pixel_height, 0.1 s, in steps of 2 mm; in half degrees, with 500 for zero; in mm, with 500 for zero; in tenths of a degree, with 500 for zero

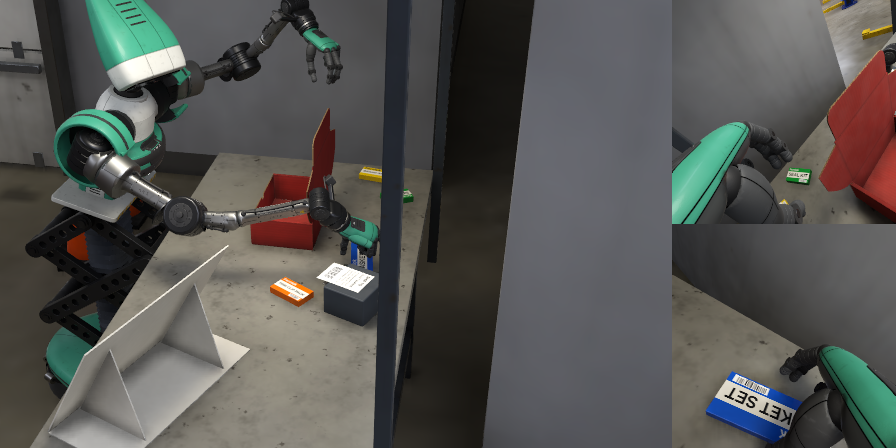R 72 1256 1936, 2 95 32, 100 -1 -4, 83, tips 13 -4 124, 24 94 126, 6 94 125, -10 40 66, -22 39 60. L -36 954 2348, 3 97 -25, -77 18 61, 44, tips 15 -18 124, 24 -76 125, 6 -76 125, -10 -40 66, -22 -39 59. Base. Camera 2071, 0 52 85, 100 0 0

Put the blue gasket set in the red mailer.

R363249408500499500497t503504500i500500500m500500500r500500500l500500500 L322078558500500500499t500500500i500500500m500501500r500500500l500500500 B500500500
